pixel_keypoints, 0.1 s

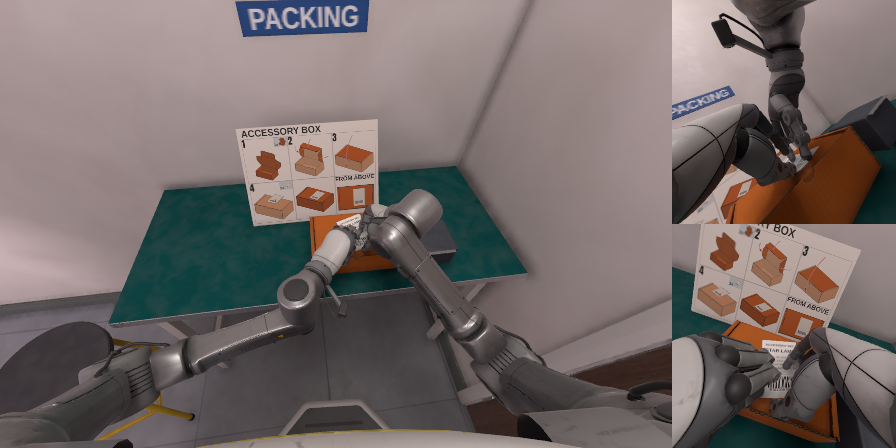R 73 39 716, -30 68 67, -4 -71 70, 32, tips 13 18 134, 16 85 135, 7 47 80, -11 44 71. L 49 48 696, 36 -5 93, -34 92 19, 6, tips 16 -34 135, 17 -65 135, 7 -47 81, -11 -44 71. Base. Head -3 50. Camera 675, 0 -64 -77

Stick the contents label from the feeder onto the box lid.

R544472502527533497525509506t500500500i500501500m500500499r500500500 L502535500517530499519521501t501495498i500500501m500500501r500500501 B500500500 E499500
